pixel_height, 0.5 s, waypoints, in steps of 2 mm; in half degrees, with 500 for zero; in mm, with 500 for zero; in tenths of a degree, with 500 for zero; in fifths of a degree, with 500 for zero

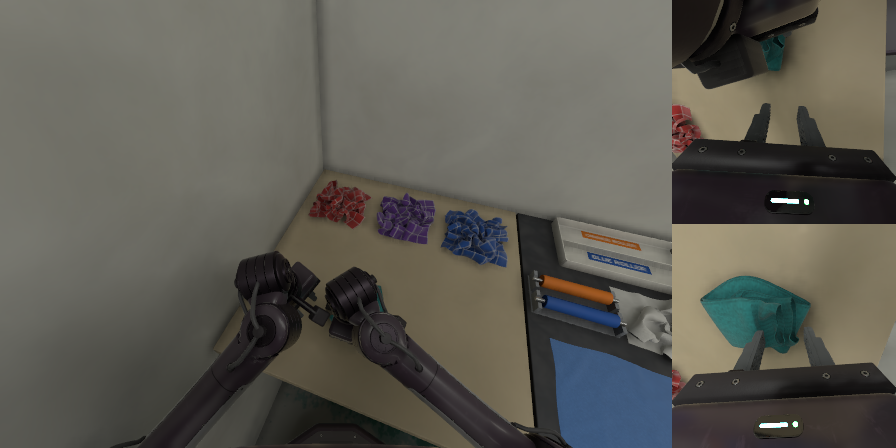R 29 610 249, 3 98 19, -33 19 -92, 50. L -67 570 268, 19 95 23, -63 30 -71, 34. Base. Head 0 49. Camera 1465, 0 75 66, 100 0 0

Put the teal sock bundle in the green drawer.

R346319418495500497522 L304303448 B500500500
